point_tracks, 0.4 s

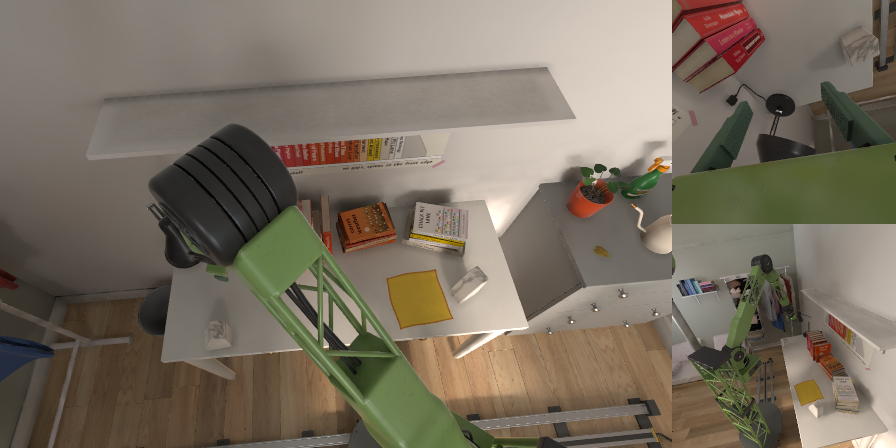R -314 110 1078, -13 28 95, -16 94 -30, 92. Base. Camera 2093, -2 -50 -87
0: (220.5, 252.3, 0.964)
1: (232.1, 242.4, 1.095)
2: (222.7, 279.7, 1.061)
base: (0.000, 0.000, 0.000)

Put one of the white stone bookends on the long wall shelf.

0: (222.5, 278.9, 1.014)
1: (225.5, 269.3, 1.143)
2: (221.1, 306.0, 1.102)
